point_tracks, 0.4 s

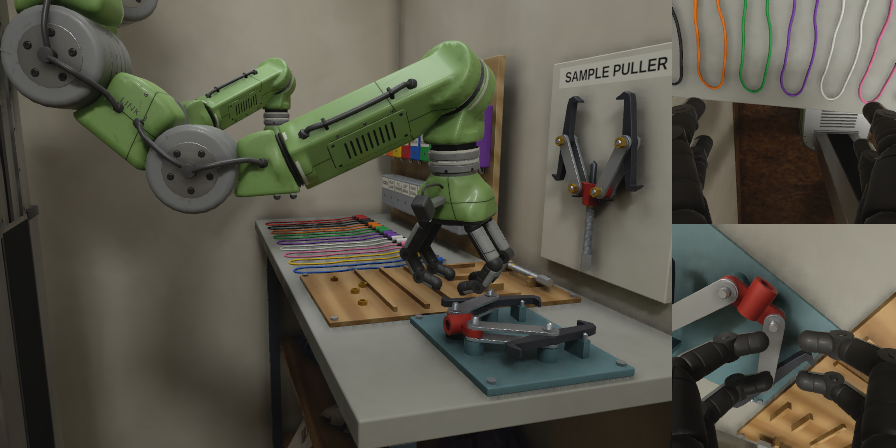R 153 82 651, 7 97 24, -80 -9 59, 21, tips 18 -18 131, 18 18 131, -18 17 130, -18 -17 131. L -136 -80 1205, 1 98 18, 31 17 -94, 126, tips 18 74 147, 18 -74 147, -18 -74 147, -18 74 147. Base. Camera 259, -1 -98 -18
0: (453.4, 194.8, 0.622)
1: (470.3, 289.9, 0.639)
2: (440.3, 284.7, 0.663)
3: (0.018, -0.018, 0.131)
4: (0.018, 0.018, 0.131)
5: (-0.018, 0.017, 0.130)
6: (-0.018, -0.017, 0.131)
10: (276.1, 137.3, 1.183)
11: (284.1, 192.6, 1.137)
12: (271.5, 185.8, 1.274)
13: (0.018, 0.074, 0.147)
14: (0.018, -0.074, 0.147)
15: (-0.018, -0.074, 0.147)
16: (-0.018, 0.074, 0.147)
base: (0.000, 0.000, 0.000)

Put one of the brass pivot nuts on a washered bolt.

0: (420.9, 198.0, 0.656)
1: (434.7, 285.9, 0.684)
2: (404.9, 287.5, 0.681)
5: (-0.018, 0.018, 0.131)
6: (-0.018, -0.018, 0.131)
10: (276.0, 137.3, 1.183)
11: (284.0, 192.6, 1.137)
12: (271.4, 185.8, 1.274)
